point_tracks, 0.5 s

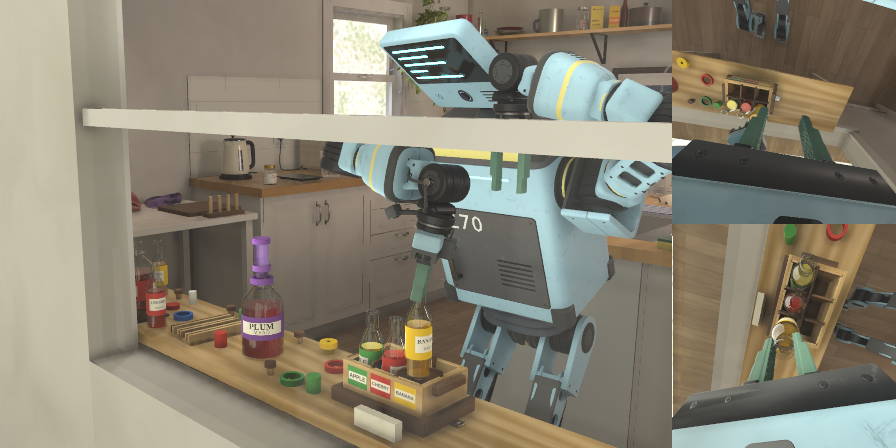R 153 126 1292, -19 95 23, 29 -17 94, 25. L 324 -72 1312, 0 98 18, 68 13 -72, 44. Base. Camera 599, 0 -98 -18
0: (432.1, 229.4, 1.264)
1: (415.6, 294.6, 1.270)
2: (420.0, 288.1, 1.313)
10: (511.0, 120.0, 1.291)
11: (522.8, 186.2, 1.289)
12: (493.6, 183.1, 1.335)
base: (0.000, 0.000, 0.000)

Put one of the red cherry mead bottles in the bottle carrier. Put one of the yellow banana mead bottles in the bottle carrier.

0: (432.2, 252.7, 1.271)
1: (416.4, 316.2, 1.284)
2: (419.5, 311.2, 1.314)
10: (511.1, 120.0, 1.292)
11: (522.9, 186.2, 1.290)
12: (493.6, 183.1, 1.336)
